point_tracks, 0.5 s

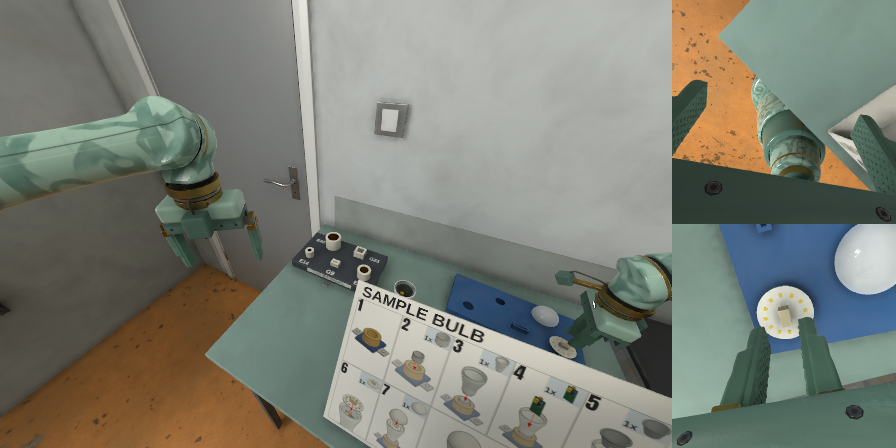R 544 257 508, -1 80 60, 55 -50 67, 23. L -203 57 408, 0 80 60, 99 -9 11, 110. Base. Camera 589, 0 -80 -60
0: (615.0, 305.7, 0.436)
1: (576.3, 344.4, 0.494)
2: (573.2, 328.5, 0.523)
10: (199.3, 197.1, 0.335)
11: (260.1, 250.7, 0.415)
12: (185.3, 258.0, 0.400)
base: (0.000, 0.000, 0.000)

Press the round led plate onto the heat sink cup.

0: (607.8, 310.9, 0.448)
1: (570.9, 348.1, 0.506)
2: (568.2, 332.4, 0.535)
10: (199.1, 197.1, 0.335)
11: (260.0, 250.7, 0.415)
12: (185.2, 257.9, 0.401)
